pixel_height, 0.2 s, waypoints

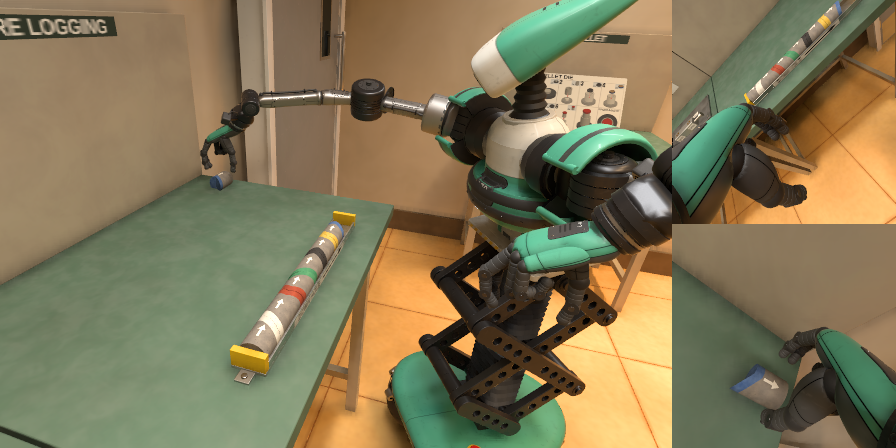R -334 415 1178, 0 100 0, -95 0 30, 69, tips 15 5 124, 24 89 125, 7 88 125, -10 40 66, -22 39 60. L 259 316 416, 1 100 0, 89 0 -45, 68, tips 15 -5 125, 24 -88 126, 6 -89 125, -10 -40 66, -22 -39 59. Base. Camera 478, 2 45 89, 100 -4 0

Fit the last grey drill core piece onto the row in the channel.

R219166060501498500499t500501500i500499500m500499500l500500500 L527303162501500500501t500500500i500500500m500500500r500500500l500500500 B500500500
